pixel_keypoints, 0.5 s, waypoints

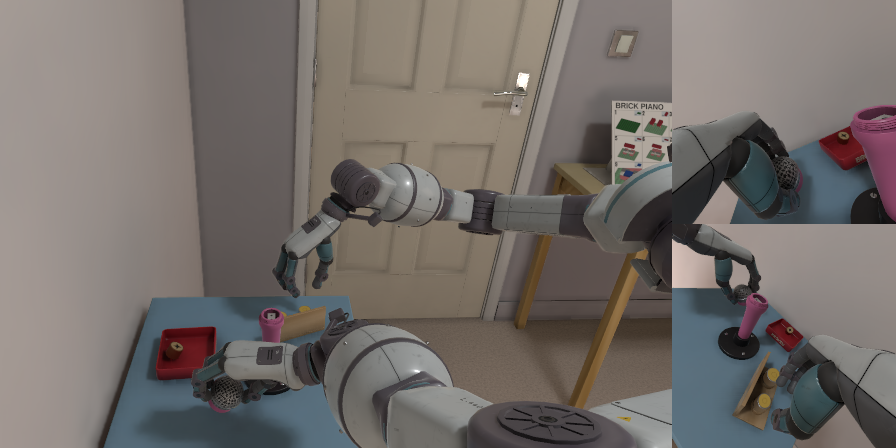R -68 134 1165, -6 87 48, -90 16 -40, 34, tips 21 31 153, 34 85 154, 9 85 155. L -187 287 906, -50 66 57, 87 37 34, 48, tips 22 -22 154, 30 -91 154, 6 -91 154. Camera 781, 6 -87 -48

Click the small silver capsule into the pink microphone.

R471546504479611502459617505t500502500i500499500m500498500 L420693500406752497377740503t501486498i499509499m501505499
